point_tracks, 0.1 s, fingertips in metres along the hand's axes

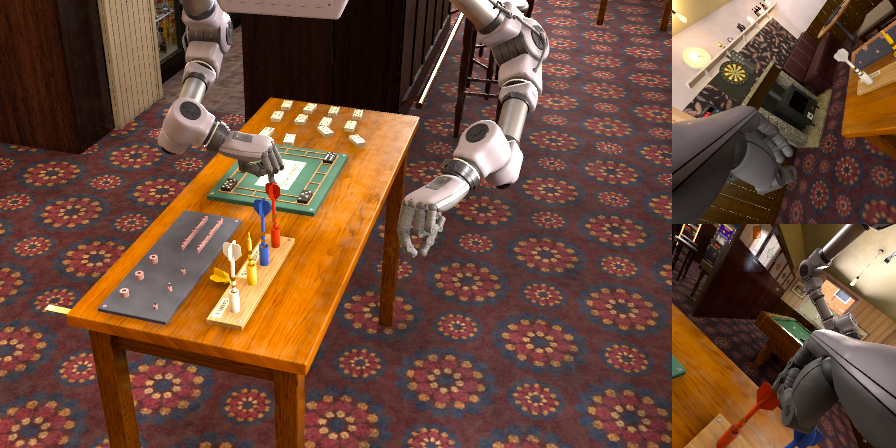R -135 -95 1611, 37 79 48, 93 -31 -20, 0, tips 21 44 80, 20 43 123, 5 44 74, -11 40 67, -27 38 60. L 142 43 1328, -15 98 12, 84 6 54, 12, tips 15 -33 124, 22 -61 125, 5 -60 125, -11 -40 66, -27 -38 59. Base. Camera 940, 2 -85 -52
0: (247.4, 130.2, 1.554)
1: (267.2, 179.8, 1.613)
2: (275.7, 176.7, 1.609)
3 thumb: (0.021, 0.044, 0.080)
4 index: (0.020, 0.043, 0.123)
5 middle: (0.005, 0.044, 0.074)
6 ring: (-0.011, 0.040, 0.067)
7 little: (-0.027, 0.038, 0.060)
10: (426.5, 179.8, 1.314)
11: (422.7, 247.7, 1.337)
12: (408.3, 246.9, 1.320)
13 thumb: (0.015, -0.033, 0.124)
14 index: (0.022, -0.061, 0.125)
15 middle: (0.005, -0.060, 0.125)
16 ring: (-0.011, -0.040, 0.066)
17 little: (-0.027, -0.038, 0.059)
base: (0.000, 0.000, 0.000)

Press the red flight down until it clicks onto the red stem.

0: (247.2, 125.3, 1.548)
1: (267.1, 175.2, 1.608)
2: (275.6, 172.1, 1.604)
4 index: (0.020, 0.042, 0.123)
6 ring: (-0.011, 0.039, 0.067)
10: (426.4, 179.8, 1.314)
11: (422.7, 247.7, 1.337)
12: (408.2, 246.9, 1.320)
14 index: (0.021, -0.060, 0.125)
